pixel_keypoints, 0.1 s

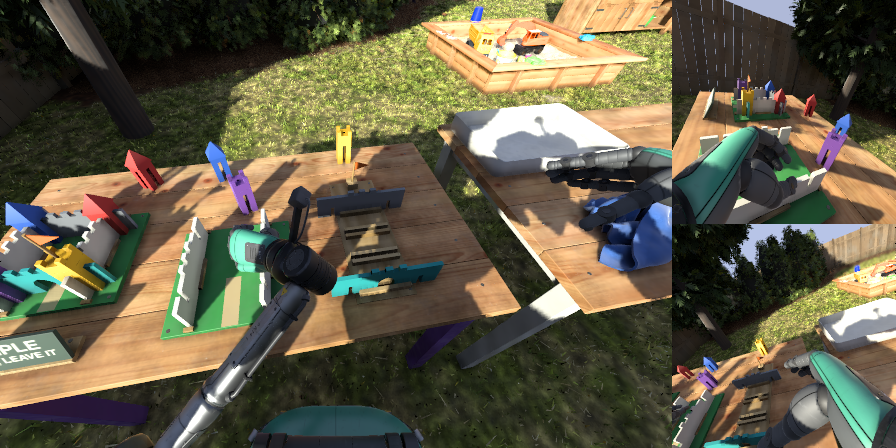R 336 -46 365, -81 26 53, 18 -75 64, 96, tips 15 -12 123, 21 106 124, 4 106 125, -13 107 122, -28 104 102. L -161 16 537, -12 -16 98, 99 3 13, 17, tips 17 -31 124, 22 -65 124, 4 -62 123, -12 -69 122, -28 -72 110. Base. Head 0 41. Camera 550, 0 -64 -77

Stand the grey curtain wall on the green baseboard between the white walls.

R859401501t500500500 L413506473439497481417494483t498504501i499499501m500497502r500500500l500501500 B500500500
